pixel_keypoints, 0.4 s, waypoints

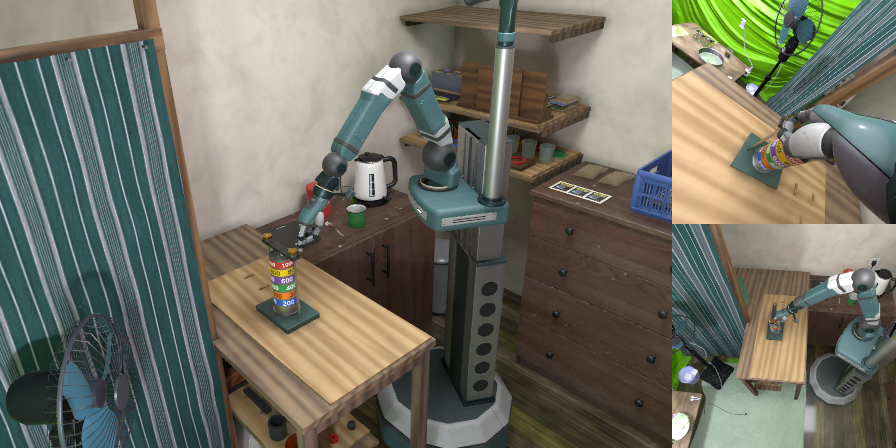R -64 50 1707, 13 85 50, -84 37 -41, 0, tips 33 78 95, 27 105 123, 5 40 64. Base. Camera 1116, -5 -88 -46

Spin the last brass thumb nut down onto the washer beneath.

R464476493473525493467529493t500500500i504506498m500500501 B500500500
